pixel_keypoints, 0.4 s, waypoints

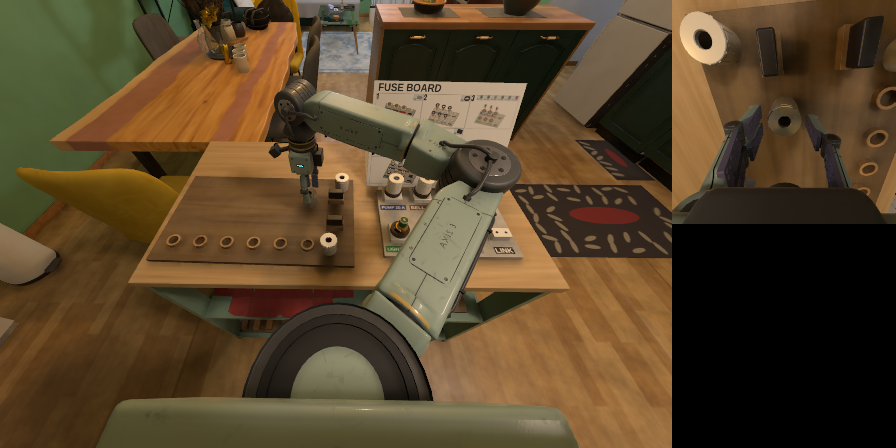R -79 -99 658, 0 60 80, -12 79 -59, 56. Base. Head 1 53. Camera 537, 0 -60 -80

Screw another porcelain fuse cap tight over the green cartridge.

R468405525474441521470469523 B500500500 E503497
